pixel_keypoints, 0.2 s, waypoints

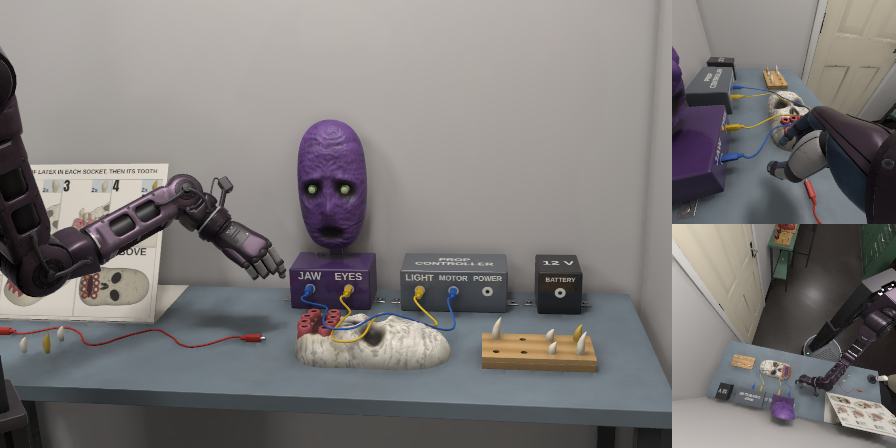R -109 81 1444, 41 67 61, 72 17 -67, 15, tips 13 20 105, 13 59 106, 6 37 62, -8 34 56, -18 33 50. Base. Camera 1390, -5 -96 -28

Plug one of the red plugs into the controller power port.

R385501501419570496429579490t500500500i500500500m500500499l500500500 B500500500
